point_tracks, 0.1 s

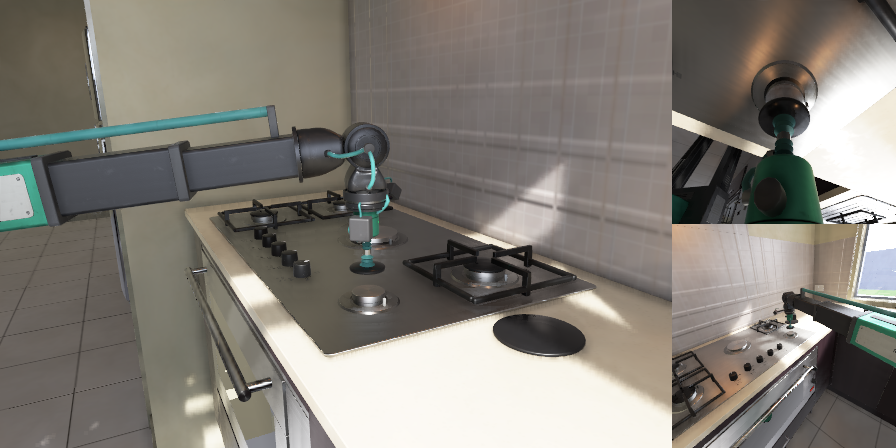R 50 69 800, 4 97 26, 95 5 -32, 0. Camera 336, -4 -97 -25
0: (364.5, 192.4, 0.769)
1: (360.4, 265.4, 0.803)
2: (372.4, 266.3, 0.796)

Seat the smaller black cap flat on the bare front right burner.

0: (364.9, 204.7, 0.774)
1: (360.7, 276.7, 0.808)
2: (372.6, 277.7, 0.802)
